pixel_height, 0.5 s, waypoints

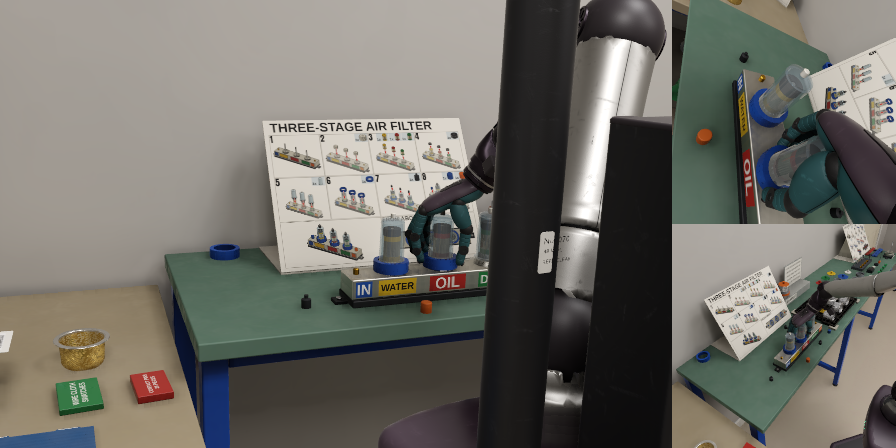R 180 342 1211, 0 100 0, -96 0 28, 49, tips 16 13 125, 22 77 125, 4 78 125, -12 71 121, -28 73 110. Base. Camera 409, 0 23 97, 100 -2 0

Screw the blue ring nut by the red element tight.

R437255067500614500485t502540488i499477495m501485497r500497500l500500500 B500499500
